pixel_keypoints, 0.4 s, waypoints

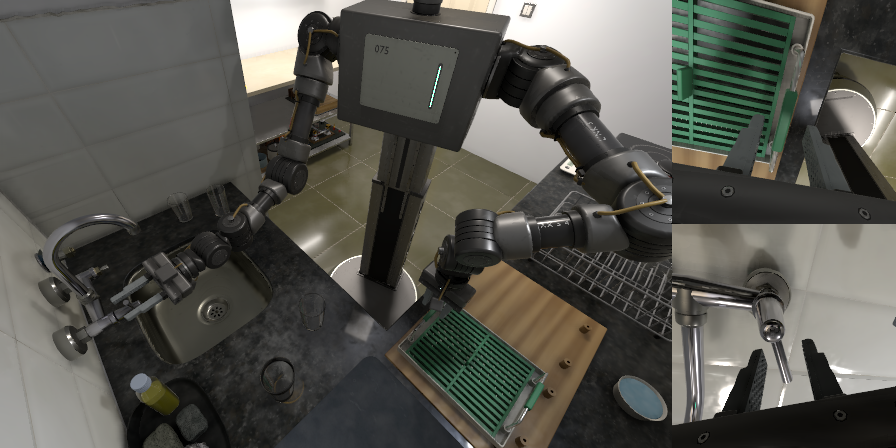R -444 174 635, -63 52 -57, 69 72 -11, 36. L 246 205 750, -2 69 72, -67 -54 50, 40. Base. Camera 1637, 3 -70 -72

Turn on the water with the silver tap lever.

R344574500283612498301642506 L612581500 B500500500
